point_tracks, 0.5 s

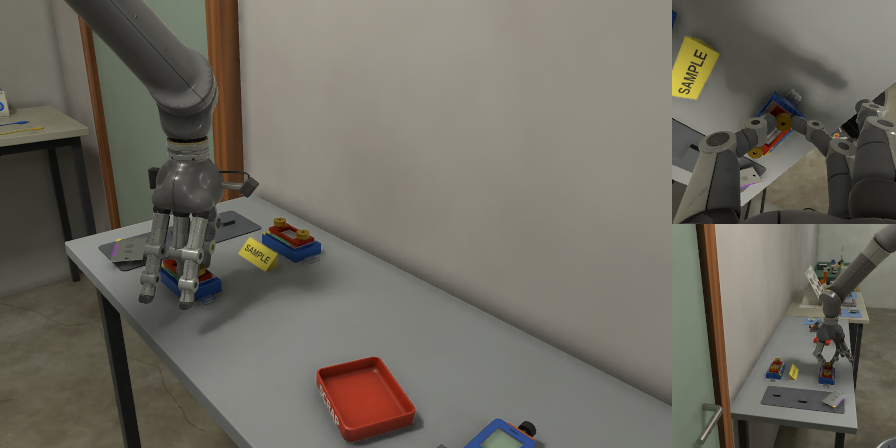R -223 62 811, -5 91 41, -19 39 -90, 18, tips 0 -22 175, 30 101 174, 0 19 178, -30 103 174. Camera 457, 4 -91 -41
0: (190.8, 191.4, 0.762)
1: (201.0, 256.1, 0.828)
2: (190.9, 266.8, 0.794)
3: (0.000, -0.022, 0.175)
4: (0.030, 0.101, 0.174)
5: (0.000, 0.019, 0.178)
6: (-0.030, 0.103, 0.174)

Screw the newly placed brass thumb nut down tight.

0: (190.4, 190.7, 0.762)
1: (202.2, 258.7, 0.818)
2: (189.6, 262.9, 0.804)
3: (0.000, -0.012, 0.172)
5: (0.000, 0.002, 0.171)
6: (-0.030, 0.108, 0.170)
